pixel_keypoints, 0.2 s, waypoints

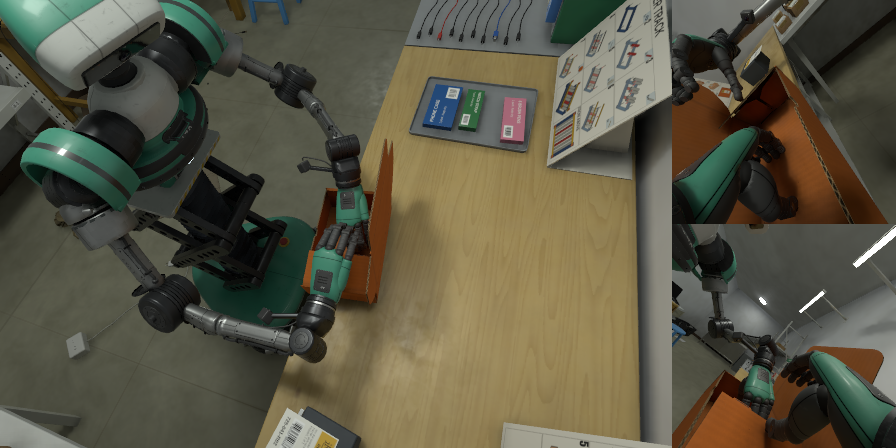R 6 46 850, 36 -39 85, 0 -91 -41, 61, tips 15 10 125, 21 86 126, 4 86 126, -12 87 122, -28 89 109. L 47 20 1005, 30 51 81, 10 -86 51, 62, tips 8 -11 124, 18 -89 125, 4 -86 125, -12 -87 122, -28 -89 109. Base. Camera 889, -15 -50 -85

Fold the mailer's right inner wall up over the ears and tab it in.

R479575497502560499502505495t500499500i500498500m500497500r500497500l500497500 L505476517519491518516537516t506503501i503503500m500500500r500500500l500501500 B500500500
